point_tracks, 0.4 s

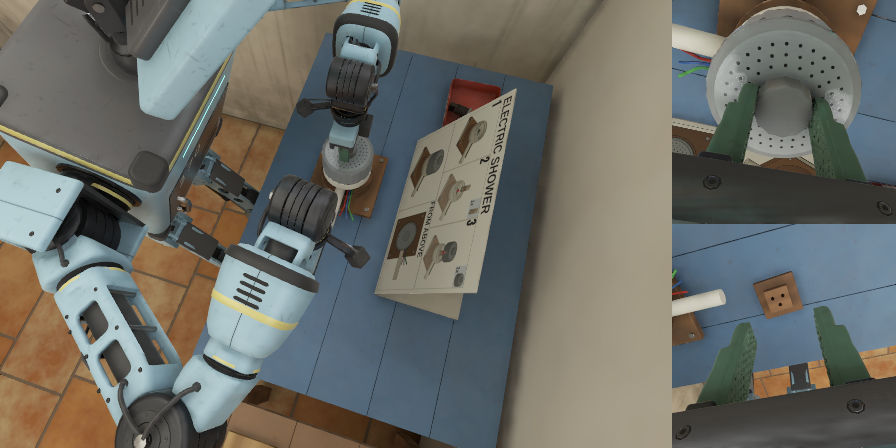R -38 53 708, 2 35 94, -31 89 -33, 44. L 25 -165 871, 0 35 94, 27 -90 34, 38. Base. Camera 920, -1 -34 -94
0: (307.8, 230.3, 0.596)
1: (319.0, 236.7, 0.719)
2: (307.1, 270.0, 0.698)
10: (348.0, 112.7, 0.759)
11: (349.9, 135.3, 0.881)
12: (342.8, 157.8, 0.861)
base: (0.000, 0.000, 0.000)

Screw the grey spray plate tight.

0: (308.0, 230.2, 0.596)
1: (319.1, 236.7, 0.719)
2: (307.3, 269.9, 0.698)
10: (348.6, 112.6, 0.759)
11: (351.3, 144.6, 0.873)
12: (342.5, 147.9, 0.870)
